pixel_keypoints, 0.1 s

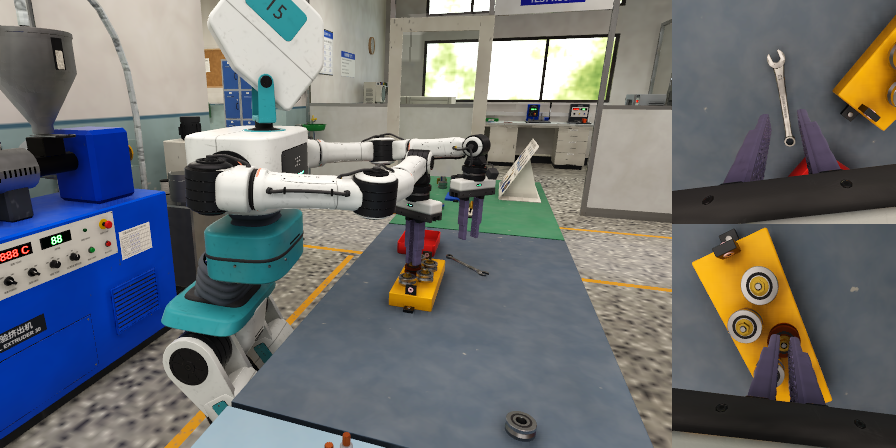R 205 94 1175, 0 96 28, -64 -22 74, 12. L 391 30 1308, 0 96 28, -91 12 -41, 34. Base. Camera 497, 0 -96 -28

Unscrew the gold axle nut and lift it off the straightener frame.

R578486500579552507572551493 L634454500 B500500500
